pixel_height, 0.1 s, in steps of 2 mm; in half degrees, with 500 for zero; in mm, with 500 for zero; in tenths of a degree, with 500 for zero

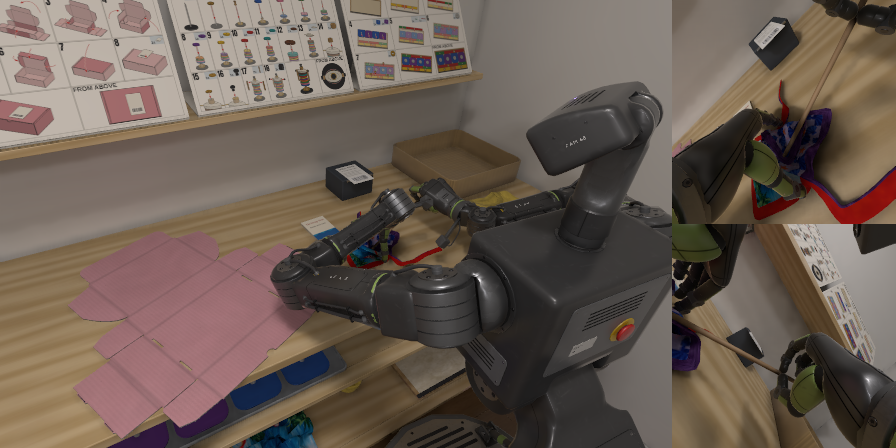R 251 622 1038, -24 56 79, -61 -72 33, 0, tips 19 37 106, 22 52 108, 7 45 63, -10 42 56, -22 42 51. L 121 703 914, 1 100 0, 44 0 -90, 96, tips 15 9 123, 20 -107 124, 4 -133 118, -15 -128 112, -34 -116 94. Base. Camera 1466, 1 57 82, 100 -2 0

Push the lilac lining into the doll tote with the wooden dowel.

R416198421499500501500t502508496i499493496m500500500r500500500l500500500 L373246380500500500499t501499500i500501501m500501500r500500500l499499499
